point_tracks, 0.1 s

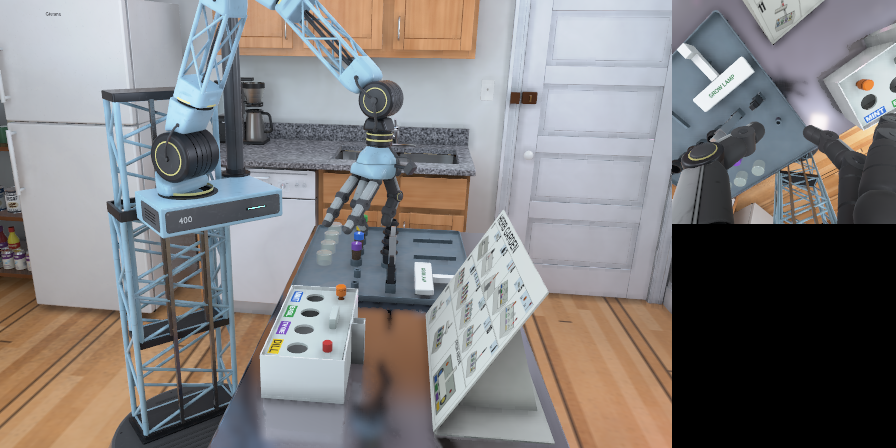R 92 -8 1359, -3 96 28, -72 18 -67, 52, tips 0 -38 176, 30 122 159, 0 37 178, -30 124 157. Camera 1538, 1 -95 -31
0: (376.9, 168.7, 1.325)
1: (384.5, 216.8, 1.383)
2: (363.8, 222.1, 1.335)
3: (0.000, -0.038, 0.176)
4: (0.030, 0.122, 0.159)
5: (0.000, 0.037, 0.178)
6: (-0.030, 0.124, 0.157)

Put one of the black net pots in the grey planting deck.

0: (382.0, 164.8, 1.379)
1: (389.0, 211.2, 1.438)
2: (368.8, 216.0, 1.390)
3: (0.000, -0.039, 0.176)
4: (0.030, 0.126, 0.156)
